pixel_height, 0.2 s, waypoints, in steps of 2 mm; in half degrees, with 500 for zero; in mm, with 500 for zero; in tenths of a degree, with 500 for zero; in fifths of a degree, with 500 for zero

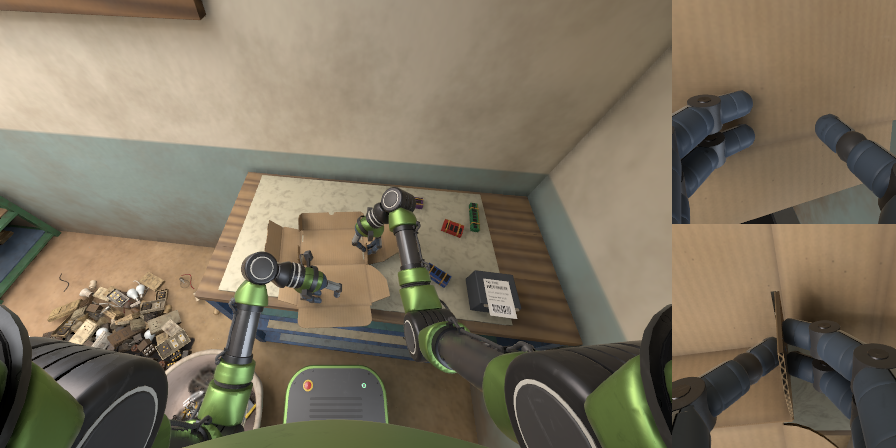R 105 791 430, 0 99 -13, 100 0 -1, 0, tips 0 -7 143, 12 6 146, -12 6 145. L -27 728 246, 37 93 0, 93 -37 -1, 39, tips 0 29 146, 12 -28 147, -12 -26 146. Base. Head 0 56. Camera 1719, 0 83 56, 100 0 0

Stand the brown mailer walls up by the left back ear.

R365249454491500500500t500523487i500478488m500479490 L326294484500500500501t500500500i500500500m500497501 B500500500 E501500
